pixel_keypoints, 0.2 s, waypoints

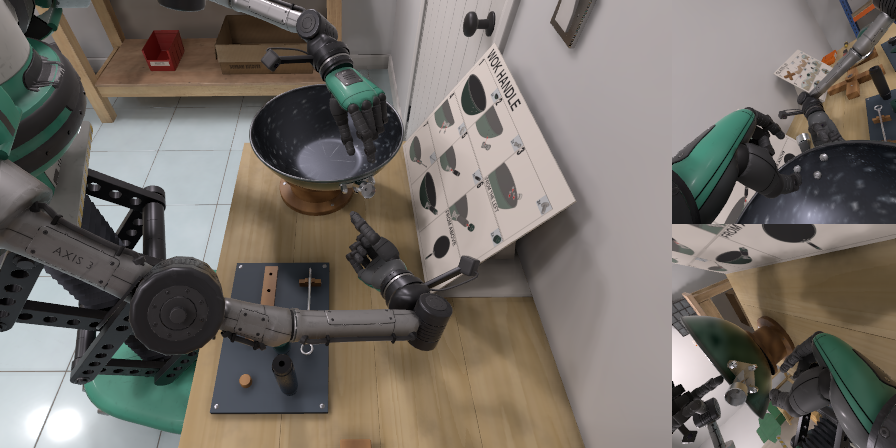R 37 -5 700, -58 -79 20, 9 18 98, 15, tips 15 26 125, 14 69 127, 6 44 74, -10 40 66, -22 39 59. L 40 -126 681, 20 88 44, -43 -32 84, 34, tips 15 -16 125, 15 -86 125, 6 -44 74, -10 -40 66, -21 -39 59. Base. Camera 646, -1 -62 -78

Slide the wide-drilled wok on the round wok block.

R568570484518495488520500495t500500500i499501500m500500499r500500499l500500500 L514278499519381499534388512t500497500i500512500m500500500r500500500l500500500 B500500500
